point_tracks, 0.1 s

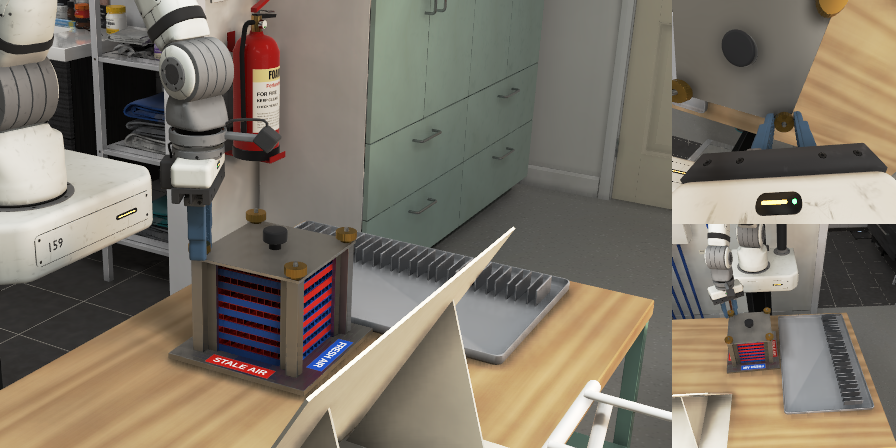R -170 27 1304, -2 94 35, -6 35 -94, 27. Base. Camera 643, 3 -94 -35
0: (197.5, 152.4, 1.262)
1: (202.9, 237.4, 1.326)
2: (196.2, 251.1, 1.282)
base: (0.000, 0.000, 0.000)

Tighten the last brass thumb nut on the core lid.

0: (196.1, 152.4, 1.263)
1: (203.3, 241.7, 1.313)
2: (193.0, 246.5, 1.297)
